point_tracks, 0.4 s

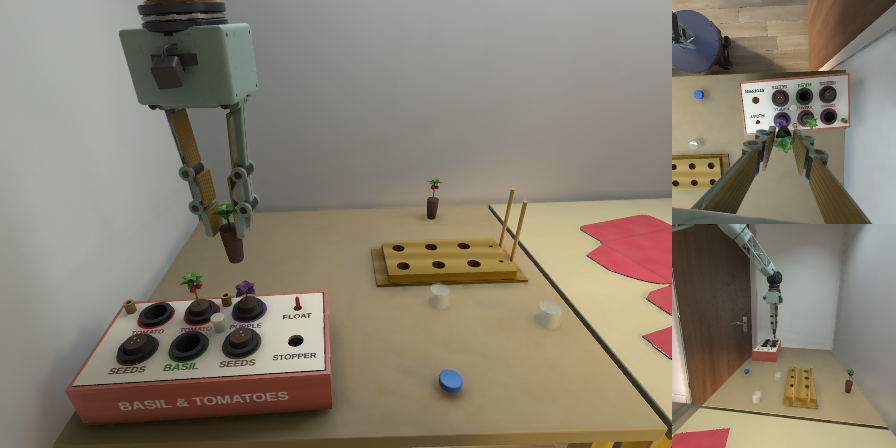R -154 -9 527, 4 87 49, -98 -5 17, 34. Base. Camera 487, -4 -87 -48
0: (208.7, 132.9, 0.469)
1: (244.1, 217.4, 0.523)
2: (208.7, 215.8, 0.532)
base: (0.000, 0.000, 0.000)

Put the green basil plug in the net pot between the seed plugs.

0: (148.1, 164.8, 0.422)
1: (192.4, 254.5, 0.476)
2: (156.3, 252.0, 0.484)
